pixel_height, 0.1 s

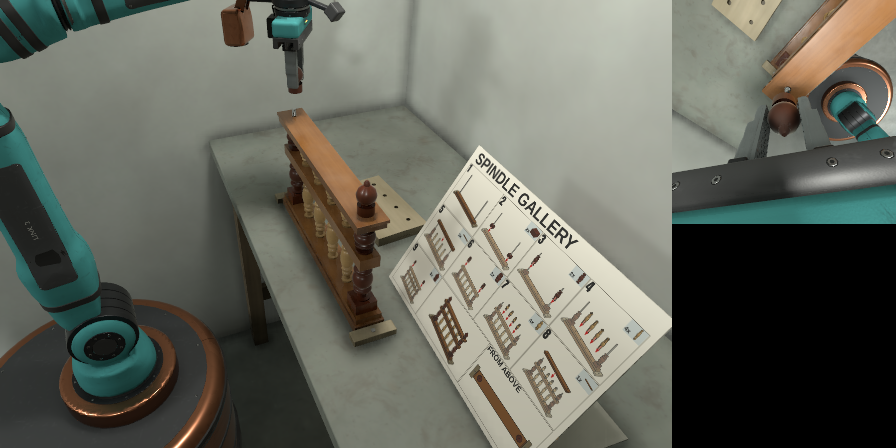R -78 408 983, 0 100 0, -19 0 -98, 31. Camera 718, 0 61 79, 100 0 0

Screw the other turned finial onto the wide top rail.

R292088289500495500469
